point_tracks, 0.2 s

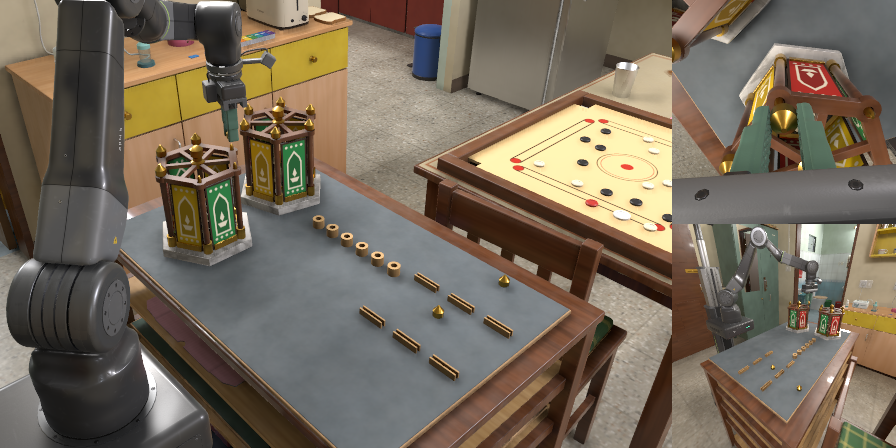R -214 -187 1355, 0 84 55, 40 50 -77, 19. Base. Camera 830, 0 -83 -55
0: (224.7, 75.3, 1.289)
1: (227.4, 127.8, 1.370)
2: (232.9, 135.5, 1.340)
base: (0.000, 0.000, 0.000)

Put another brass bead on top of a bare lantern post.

0: (223.2, 78.6, 1.296)
1: (227.2, 132.4, 1.370)
2: (229.9, 136.3, 1.355)
